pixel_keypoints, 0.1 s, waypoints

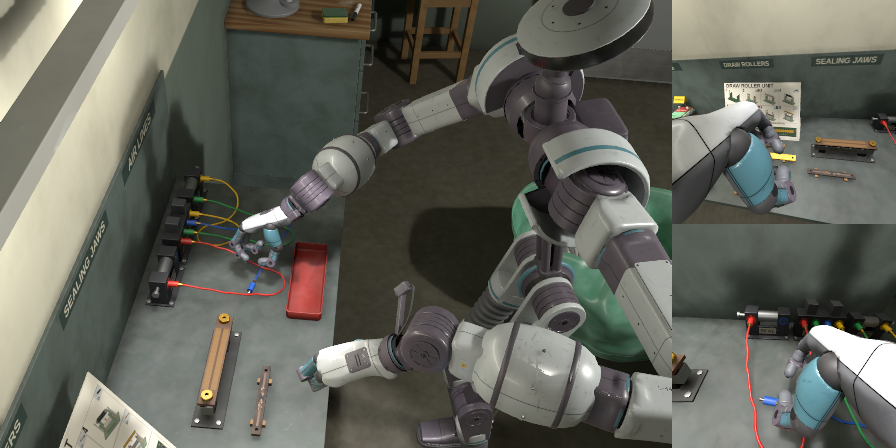R -211 101 1915, -17 93 32, -93 -26 26, 11, tips 24 36 133, 26 81 135, 9 54 93. L -10 270 1363, -21 37 90, 93 -20 30, 11, tips 24 -36 133, 26 -80 135, 9 -55 93. Base. Camera 1464, 5 -73 -68

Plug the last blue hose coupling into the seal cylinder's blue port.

R425506512426574511411569510t500500499i500501500m500500500 L508700500503717500485725499t500501500i500500500m500500499 B500500500
